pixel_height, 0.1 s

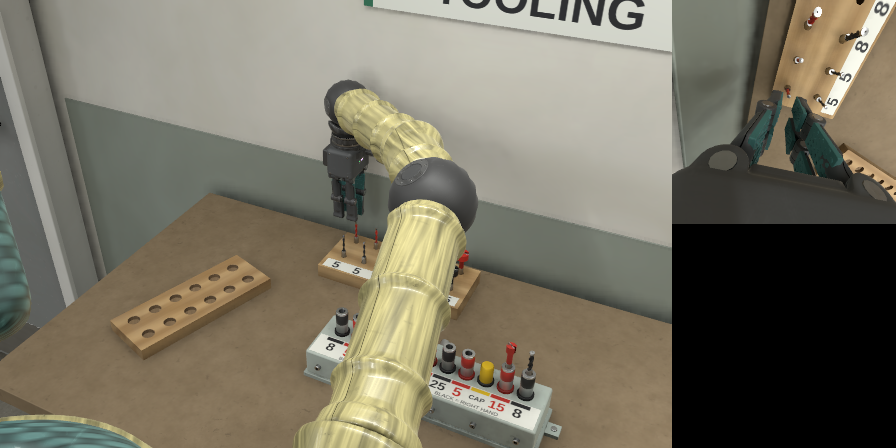R 11 835 1288, 0 100 -1, -47 -1 -88, 16. Base. Camera 942, -1 56 83, 100 2 0

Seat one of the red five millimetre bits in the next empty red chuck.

R348207105501500500500 B500500500
